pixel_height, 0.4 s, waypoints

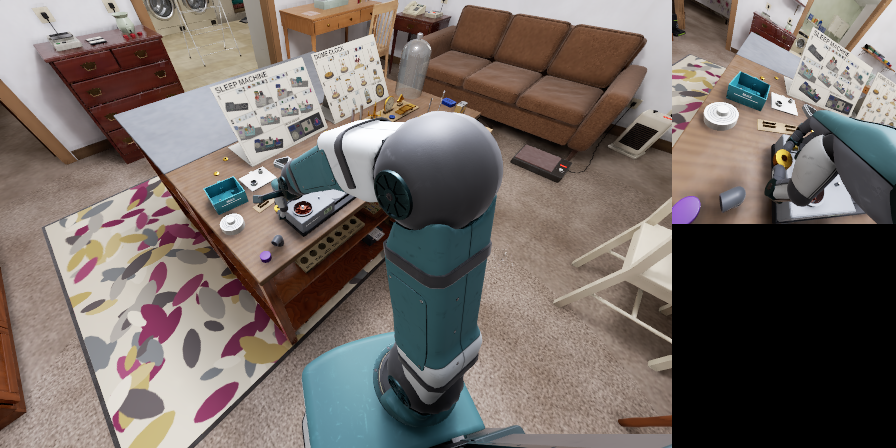R -165 548 502, -20 98 -7, -30 0 95, 12, tips 17 26 106, 18 61 108, 6 44 66. Base. Head -13 51. Camera 652, 0 77 64, 100 0 0

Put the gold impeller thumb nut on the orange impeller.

R299203096501514500488t500504498i501495498m500501498 B500500500
